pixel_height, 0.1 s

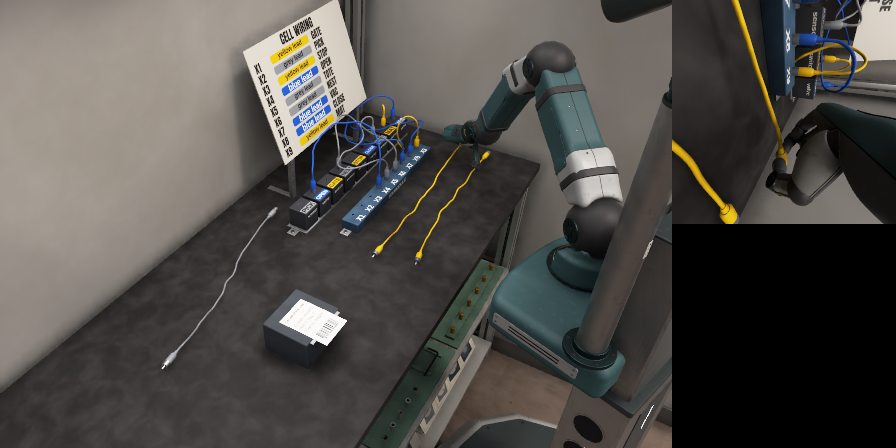R 368 982 1577, 41 67 62, -83 0 56, 3, tips 18 31 107, 19 56 109, 6 44 64. Base. Camera 1027, 0 63 77, 100 0 0

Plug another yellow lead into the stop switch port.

R461133082500498500497t499504496i502490494m500501499 B500500500
